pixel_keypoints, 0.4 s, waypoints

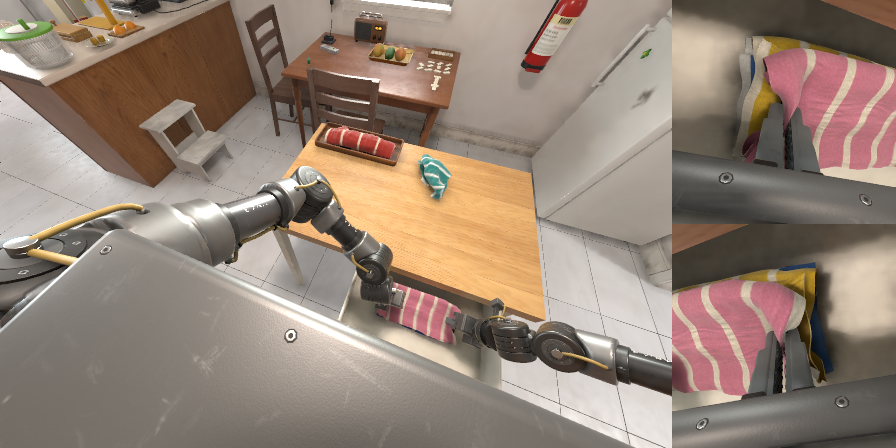R 367 311 711, -18 22 96, 90 42 7, 5. L 181 249 751, 36 40 84, 87 17 -45, 4. Base. Camera 1520, 0 -54 -84

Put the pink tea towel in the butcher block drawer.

R643658503611643503616647502 L546603503554610507550608501 B500500500
